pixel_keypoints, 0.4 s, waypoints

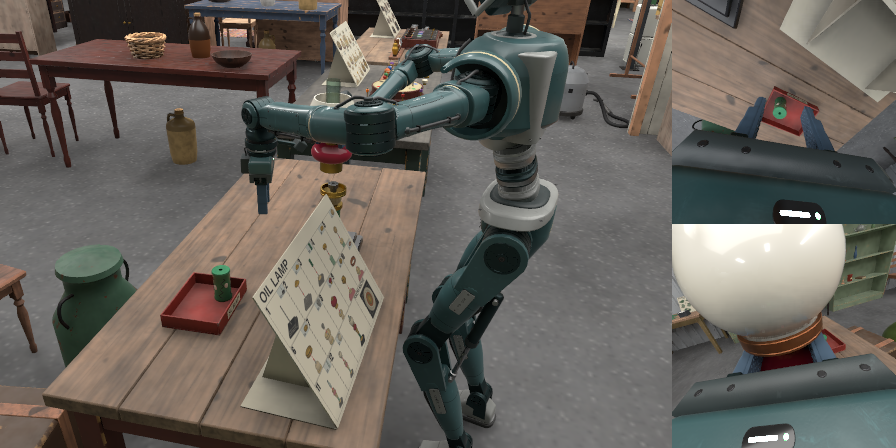R -14 -212 1406, -42 44 -80, -91 -23 35, 53. L -163 -48 1238, -2 88 48, 4 48 -88, 50. Base. Camera 805, 1 -88 -48

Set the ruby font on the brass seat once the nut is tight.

R514375497508400497485394495 L420396491421480491424460491 B500500500
